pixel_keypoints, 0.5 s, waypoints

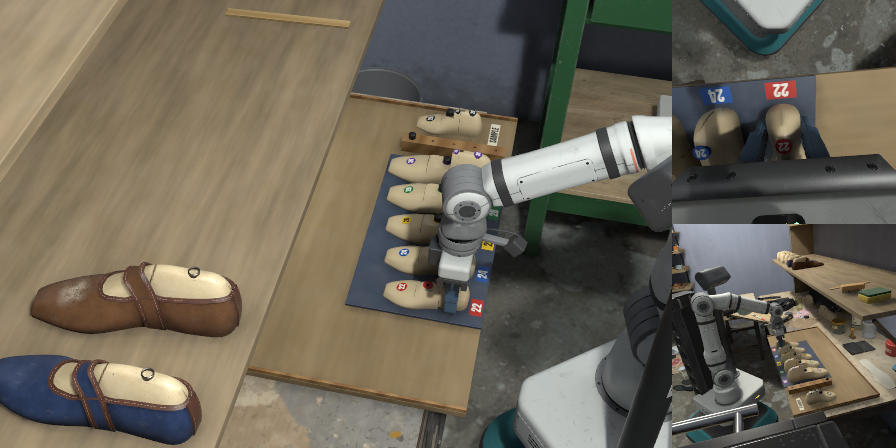R 190 116 1678, -1 72 70, -23 68 -70, 37. Base. Camera 1293, 0 -72 -70

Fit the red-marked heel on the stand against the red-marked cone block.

R621531503617585506611633500
